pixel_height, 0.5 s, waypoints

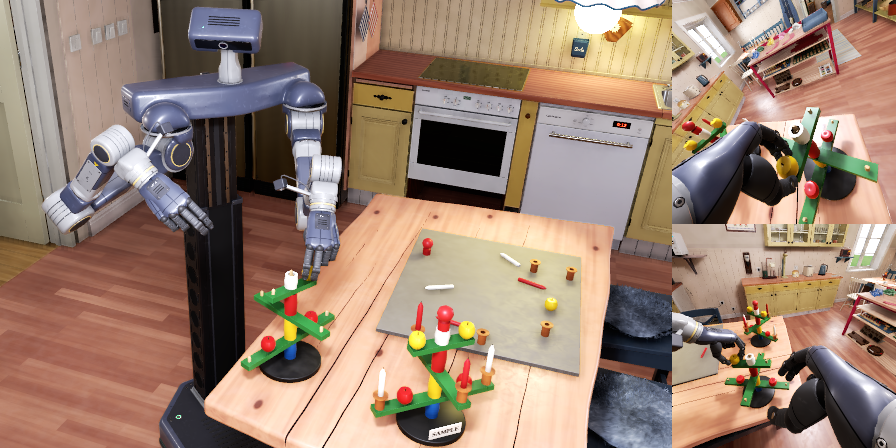R -265 701 1330, 47 82 33, 57 0 -82, 46, tips 15 16 125, 23 77 126, 6 78 126, -10 40 66, -21 39 59. L -26 833 1360, -12 99 -4, -9 3 100, 25, tips 15 -26 124, 24 -66 125, 6 -66 125, -10 -42 56, -22 -42 51. Base. Camera 1063, 2 46 89, 100 -4 0

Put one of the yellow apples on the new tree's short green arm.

R198220362500500500501t500500500m500500500r500501500l500501499 L308269232504500498485t501479493i497510497m500510496r500500500l501501501 B500500500
